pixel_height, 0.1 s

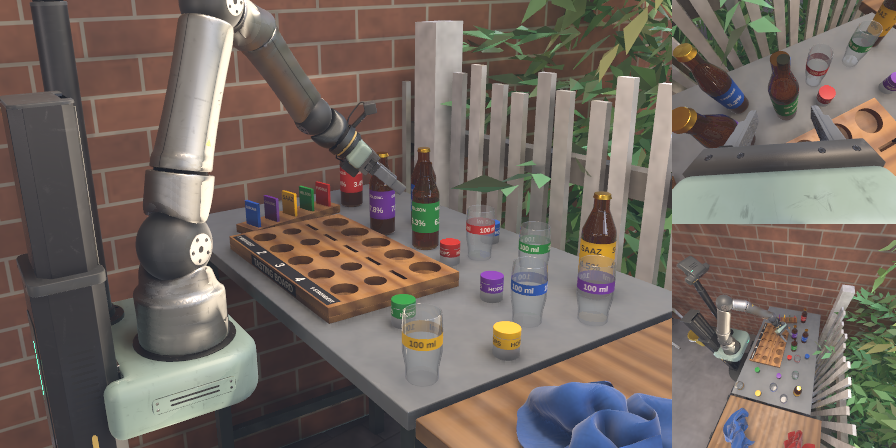R 110 374 1392, 74 67 10, 13 0 -99, 76. Base. Camera 522, -1 32 95, 100 3 0

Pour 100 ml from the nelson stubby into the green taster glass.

R406191124500500500500
